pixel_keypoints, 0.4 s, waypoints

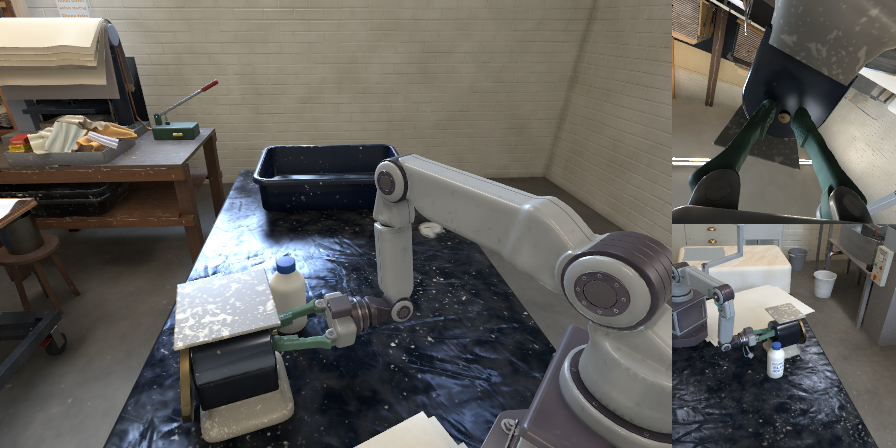R -94 181 611, -95 15 -28, 31 62 -72, 22. Camera 573, 0 -88 -48

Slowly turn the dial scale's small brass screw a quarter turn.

R510637499442649493445672507
